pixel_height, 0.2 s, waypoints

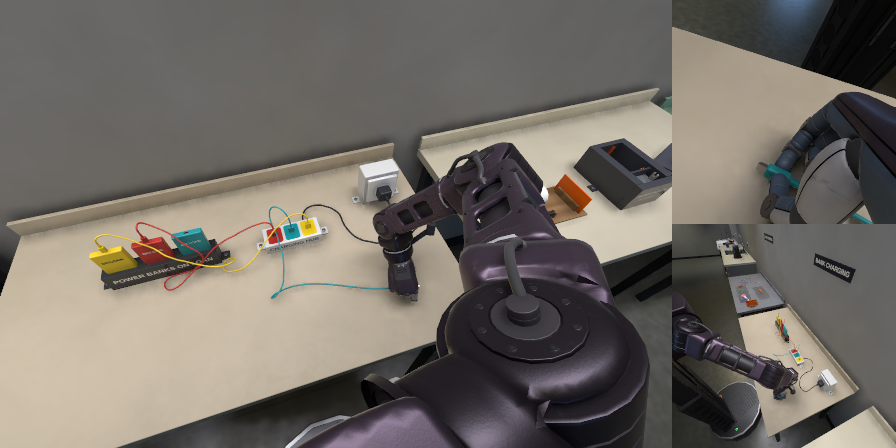R 184 712 343, 31 94 15, 1 15 -99, 0, tips 14 28 90, 16 43 92, 6 37 53, -8 35 48, -18 35 43. Base. Head -38 53. Camera 717, 0 80 60, 100 0 0

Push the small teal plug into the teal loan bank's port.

R398281004506490500500t501508496i502492494m500500499r500500500l500500500 B500500500 E500500
